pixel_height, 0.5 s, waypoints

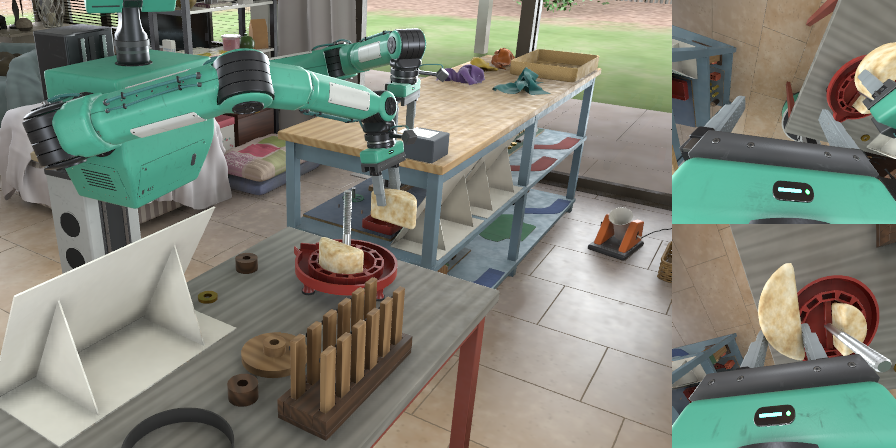R 131 569 1422, 17 98 -13, -62 1 -79, 49. L 172 465 1615, 0 100 -1, -44 -1 -90, 110. Base. Camera 768, 1 41 91, 100 -2 0

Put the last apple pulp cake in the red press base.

R350217148500500501490 L400129304500500500500 B500500500
